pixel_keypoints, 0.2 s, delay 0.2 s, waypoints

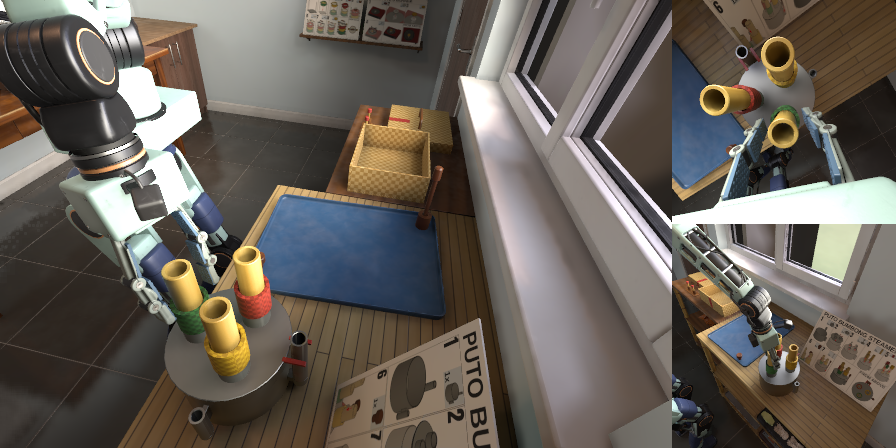R -204 88 445, 13 81 57, -50 55 -67, 64. Base. Camera 586, 6 -75 -66

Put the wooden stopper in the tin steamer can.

R295369390368481414312538402 B500500500
